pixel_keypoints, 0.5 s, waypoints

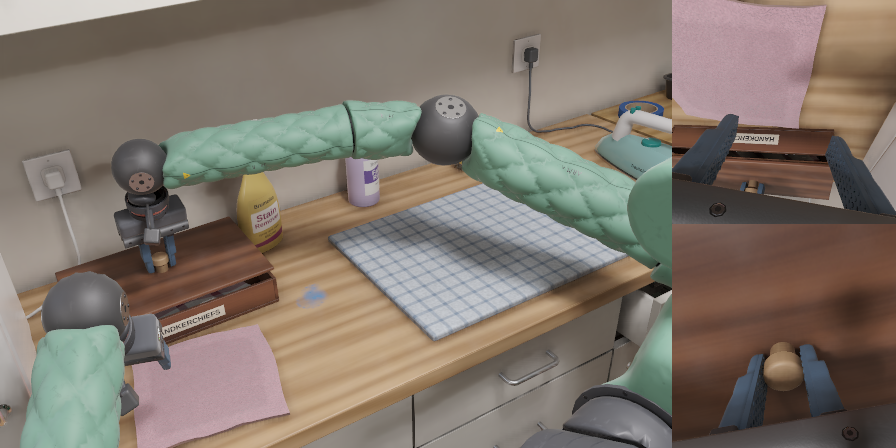R -314 67 1171, -3 75 66, -87 30 -39, 29. L -276 193 891, -3 47 88, -98 15 -12, 76. Base. Camera 723, -7 -86 -51

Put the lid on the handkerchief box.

R316475501332550496320555505 L275665502 B500500500
